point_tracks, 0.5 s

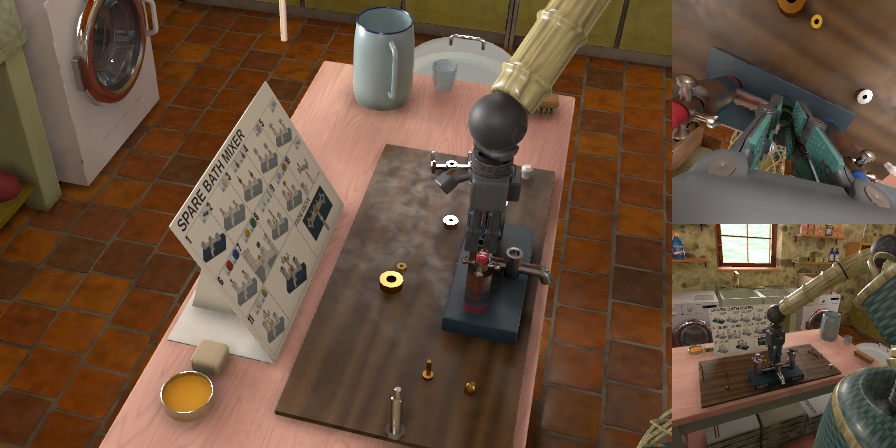R 241 22 1428, 0 76 66, 14 -65 75, 16. Base. Camera 1925, 0 -76 -65
0: (488.4, 179.6, 1.350)
1: (480.0, 243.8, 1.415)
2: (480.3, 229.4, 1.442)
base: (0.000, 0.000, 0.000)

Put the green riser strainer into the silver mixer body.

0: (488.0, 181.1, 1.352)
1: (479.6, 244.0, 1.420)
2: (479.9, 231.8, 1.442)
